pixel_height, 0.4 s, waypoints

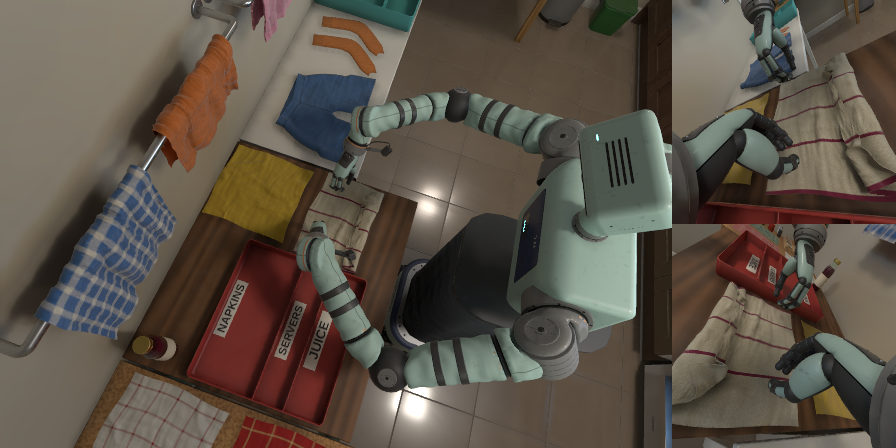R 107 963 513, 14 99 -8, -73 5 -68, 16, tips 13 28 103, 17 54 104, 4 58 105. L 45 965 337, 16 99 -2, 18 -5 -98, 15, tips 13 -28 103, 17 -54 104, 4 -58 104. Base. Camera 1024, 8 92 37, 100 -8 0

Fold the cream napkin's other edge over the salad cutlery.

R340182057507532505512t499491502i500505500m500502501 L316239055498468509512t500509502i500495501m500498501 B500500500
